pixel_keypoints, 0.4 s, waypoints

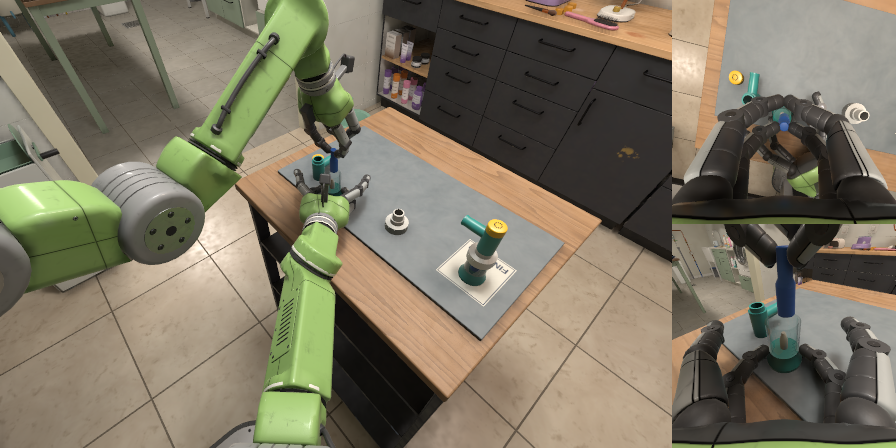R -8 -85 723, 12 -58 80, 99 10 -8, 126, tips 18 -75 147, 18 72 147, -18 26 150, -18 -27 150. L 2 -160 663, 21 42 88, 80 45 -40, 0, tips 18 6 146, 18 -7 146, -18 -11 147, -18 13 147. Base. Camera 528, 0 -67 -75

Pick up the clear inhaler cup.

R487487500t500501500i500500500m500494499r500506499 L485320516504390511494383514t500498498i500504499m500507497r500493497 B500500500
